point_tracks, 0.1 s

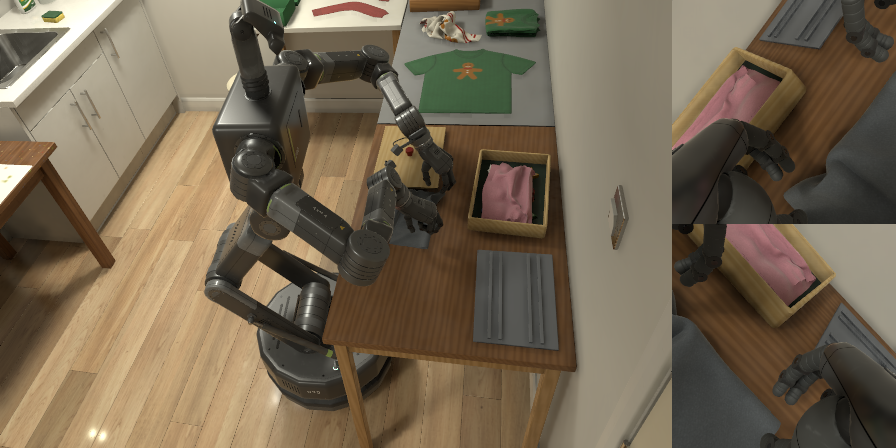R 245 13 1579, 8 69 72, 100 -3 -8, 35, tips 15 22 124, 24 72 125, 6 72 125, -10 40 66, -22 39 59. L 306 -118 1693, 9 66 75, -80 -40 45, 35, tips 15 -22 124, 23 -72 125, 6 -72 125, -10 -40 66, -21 -39 60. Base. Camera 1232, -14 -68 -72
0: (422.3, 197.4, 1.492)
1: (410.9, 227.9, 1.581)
2: (430.5, 227.5, 1.577)
3: (0.015, 0.022, 0.124)
4: (0.024, 0.072, 0.125)
5: (0.006, 0.072, 0.125)
6: (-0.010, 0.040, 0.066)
7: (-0.022, 0.039, 0.059)
10: (436.8, 155.0, 1.604)
11: (427.1, 181.2, 1.706)
12: (443.0, 187.8, 1.681)
13: (0.015, -0.022, 0.124)
14: (0.023, -0.072, 0.125)
15: (0.006, -0.072, 0.125)
16: (-0.010, -0.040, 0.066)
17: (-0.021, -0.039, 0.060)
base: (0.000, 0.000, 0.000)

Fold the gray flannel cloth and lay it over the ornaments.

0: (420.7, 204.1, 1.509)
1: (411.7, 234.1, 1.599)
2: (432.0, 233.0, 1.591)
3: (0.015, 0.020, 0.124)
4: (0.024, 0.073, 0.125)
5: (0.006, 0.073, 0.125)
7: (-0.021, 0.039, 0.058)
10: (435.7, 160.0, 1.626)
11: (427.8, 186.8, 1.726)
12: (444.5, 192.9, 1.697)
13: (0.015, -0.020, 0.124)
14: (0.023, -0.074, 0.125)
15: (0.006, -0.074, 0.125)
17: (-0.021, -0.039, 0.059)
